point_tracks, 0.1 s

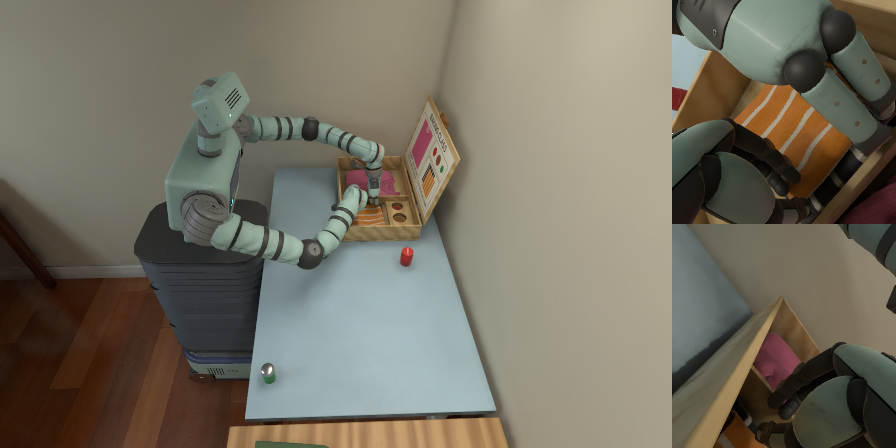R 72 -94 1517, 12 44 89, 0 -90 44, 13, tips 13 26 105, 18 52 105, 3 52 105. L 150 -95 1520, 15 43 89, -4 -90 44, 12, tips 13 -27 104, 18 -52 105, 3 -52 105. Base. Camera 1042, 2 -72 -70
0: (350.8, 183.0, 1.410)
1: (353.4, 202.8, 1.510)
2: (353.2, 195.5, 1.524)
3: (0.013, 0.026, 0.105)
4: (0.018, 0.052, 0.105)
5: (0.003, 0.052, 0.105)
10: (371.0, 183.0, 1.414)
11: (372.7, 195.4, 1.528)
12: (373.4, 202.5, 1.513)
13: (0.013, -0.027, 0.104)
14: (0.018, -0.052, 0.105)
15: (0.003, -0.052, 0.105)
base: (0.000, 0.000, 0.000)

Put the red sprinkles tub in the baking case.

0: (351.1, 179.6, 1.402)
1: (353.7, 200.3, 1.500)
2: (353.5, 192.9, 1.516)
3: (0.013, 0.025, 0.105)
10: (371.1, 179.9, 1.406)
11: (372.9, 193.1, 1.519)
12: (373.6, 200.4, 1.504)
13: (0.013, -0.026, 0.104)
14: (0.018, -0.053, 0.105)
15: (0.004, -0.052, 0.105)
